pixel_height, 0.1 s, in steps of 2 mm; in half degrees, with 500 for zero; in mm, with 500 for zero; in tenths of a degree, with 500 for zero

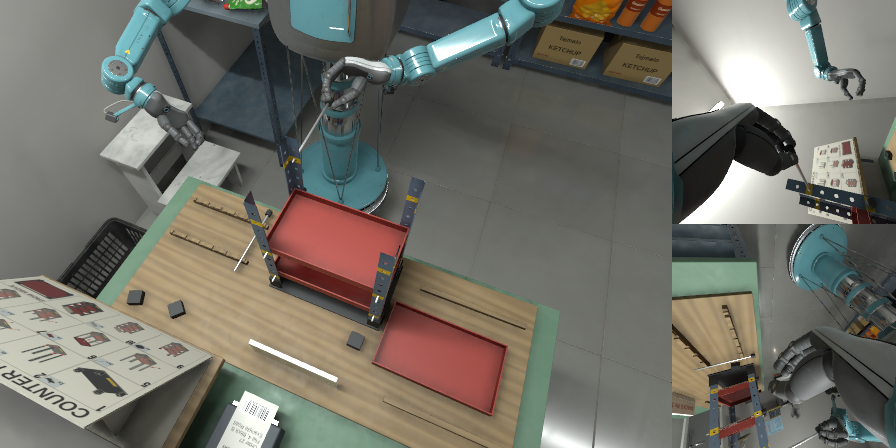R -366 761 683, 60 15 -79, 47 73 50, 16, tips 15 31 124, 24 62 125, 7 62 125. L -15 625 682, -59 29 -75, 73 59 -35, 6, tips 16 -36 124, 24 -58 126, 6 -57 124. Base. Camera 1785, -1 86 51, 100 1 0

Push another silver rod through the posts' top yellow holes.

R190142512500500500501t500500500i500499500m500500500 L330101580500500500494t503477491i497513495m499509496 B500500500
